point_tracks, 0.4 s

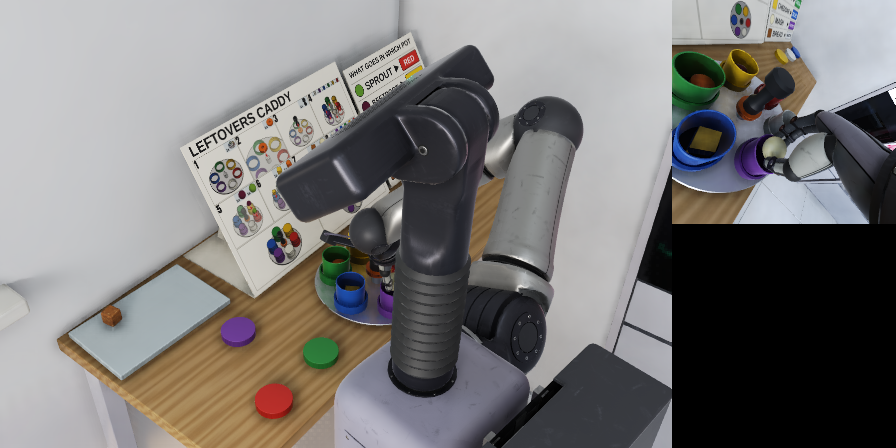R 102 96 1308, 1 79 62, 59 -50 64, 24, tips 13 22 104, 21 59 105, 5 57 105, -8 36 47. Base. Camera 950, 0 -79 -61
0: (397.2, 223.9, 1.234)
1: (387.3, 285.7, 1.294)
2: (400.9, 271.8, 1.322)
3: (0.013, 0.022, 0.104)
4: (0.021, 0.059, 0.105)
5: (0.005, 0.057, 0.105)
6: (-0.008, 0.036, 0.047)
base: (0.000, 0.000, 0.000)

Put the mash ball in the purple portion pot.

0: (397.5, 225.3, 1.232)
1: (386.9, 287.7, 1.291)
2: (401.7, 272.5, 1.321)
3: (0.013, 0.019, 0.104)
4: (0.021, 0.061, 0.105)
5: (0.005, 0.060, 0.105)
